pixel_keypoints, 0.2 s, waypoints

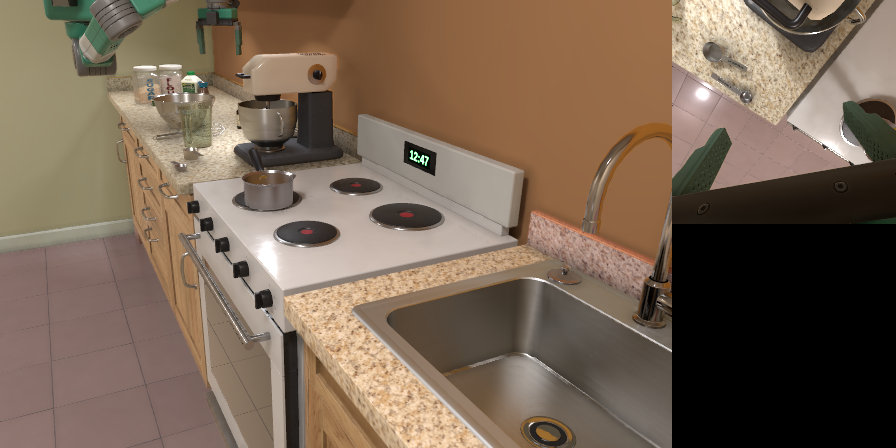R -353 -530 1782, 0 93 38, 96 10 -25, 110. Base. Camera 1441, 1 -93 -36

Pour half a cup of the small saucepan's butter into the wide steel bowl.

R377202459377261484397268446 B500500500
